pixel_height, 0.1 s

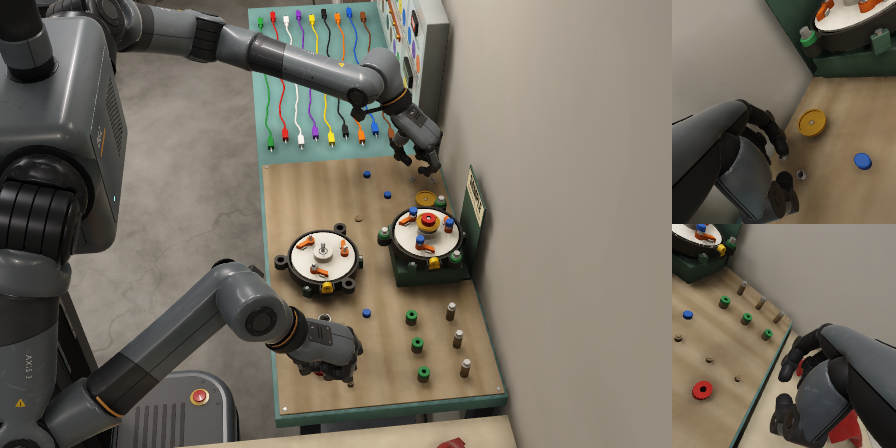R -4 1032 646, 0 100 0, 99 0 11, 4, tips 17 31 108, 25 61 109, 6 44 75, -13 40 67. L 171 1114 1175, 0 100 0, -88 0 48, 8, tips 17 -29 108, 25 -64 109, 6 -44 75, -13 -40 66. Base. Camera 1148, 1 74 67, 100 -1 0

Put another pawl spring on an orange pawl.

R327368116500500500500t500501500i500501500m500500500r500500500 L414170024500500500499t500500500i500500500m500500500r500500500 B500500500
